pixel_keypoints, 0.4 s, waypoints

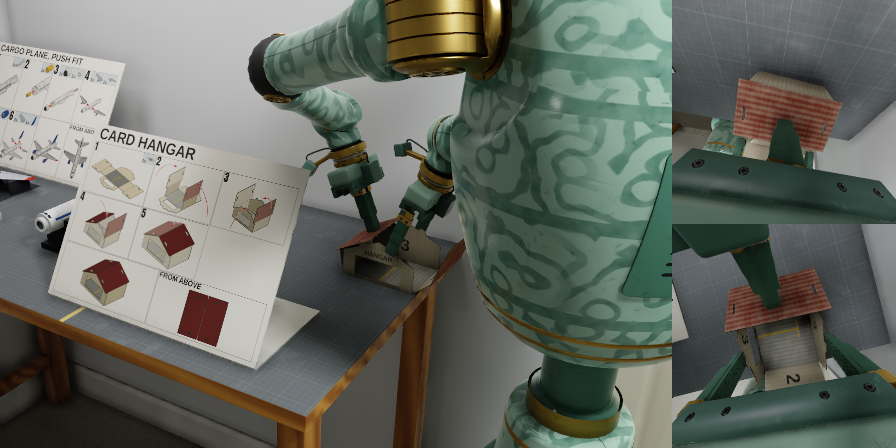R 129 22 1312, -32 77 55, 53 -34 78, 110. L 67 1 1344, 32 93 18, 53 -33 78, 0. Base. Camera 1460, 3 -91 -41

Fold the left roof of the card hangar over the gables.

R596436500553536500585499500 L509407506532497506526502506 B500500500
